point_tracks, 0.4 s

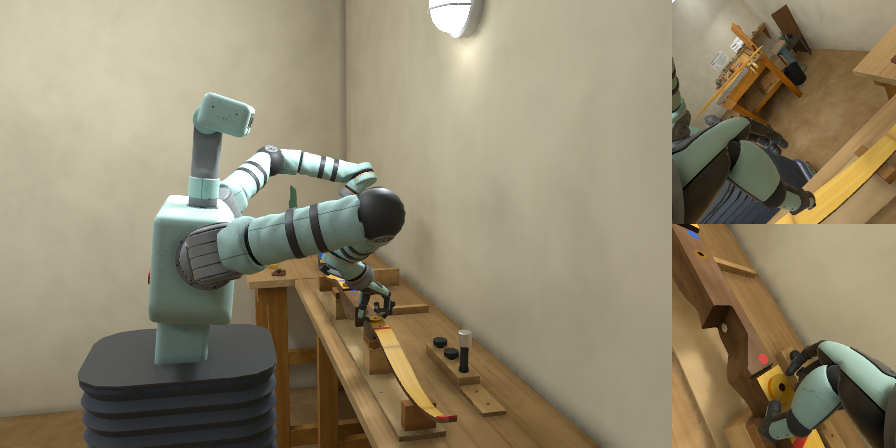R 92 225 1371, 1 98 18, 86 -10 50, 22, tips 14 16 90, 14 64 91, 5 37 55. L -14 29 1850, 2 98 19, 98 -5 17, 58, tips 13 -4 105, 17 -74 105, 3 -75 106. Base. Camera 583, -1 -98 -18
0: (375.1, 270.2, 1.349)
1: (367.3, 322.3, 1.360)
2: (382.4, 318.9, 1.382)
3: (0.014, 0.016, 0.090)
4: (0.014, 0.064, 0.091)
5: (0.005, 0.037, 0.055)
10: (329.8, 194.0, 1.827)
11: (342.9, 231.6, 1.857)
12: (318.1, 233.0, 1.843)
13: (0.013, -0.004, 0.105)
14: (0.017, -0.074, 0.105)
15: (0.003, -0.075, 0.106)
base: (0.000, 0.000, 0.000)

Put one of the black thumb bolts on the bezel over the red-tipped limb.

0: (385.0, 261.3, 1.342)
1: (376.8, 313.7, 1.354)
2: (392.4, 310.6, 1.374)
3: (0.013, 0.015, 0.090)
5: (0.005, 0.037, 0.060)
10: (329.8, 194.0, 1.827)
11: (342.9, 231.6, 1.857)
12: (318.1, 232.9, 1.843)
